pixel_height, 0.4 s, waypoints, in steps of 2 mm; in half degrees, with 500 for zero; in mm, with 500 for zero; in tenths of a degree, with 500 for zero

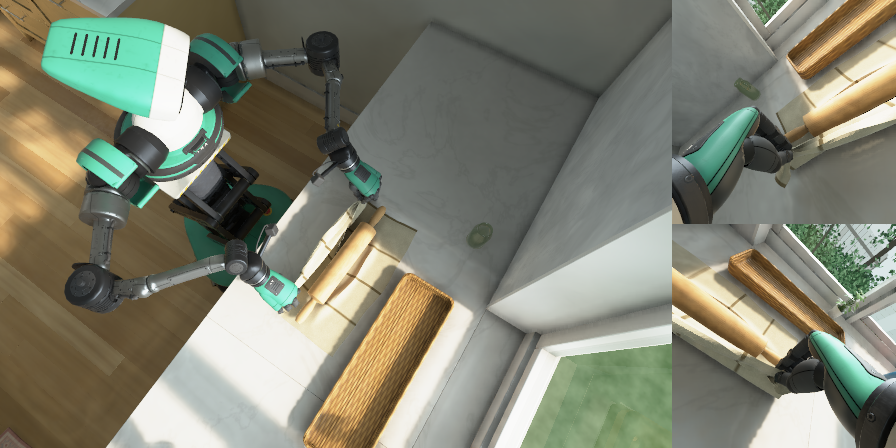R -146 1071 217, 0 100 1, 83 1 -56, 0, tips 15 40 125, 20 53 126, 4 50 125, -12 47 121, -28 49 109. L 53 1069 486, 0 100 -1, -84 1 55, 0, tips 13 -37 125, 18 -50 125, 4 -49 126, -13 -47 122, -28 -49 109. Base. Camera 2082, -2 93 36, 100 2 0

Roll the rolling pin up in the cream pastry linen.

R309308501500501499500t503524490i499484494m500496498r500501500l500500500 L381211502499500499500t505477491i502514494m501506497r500499500l500500500 B500501500
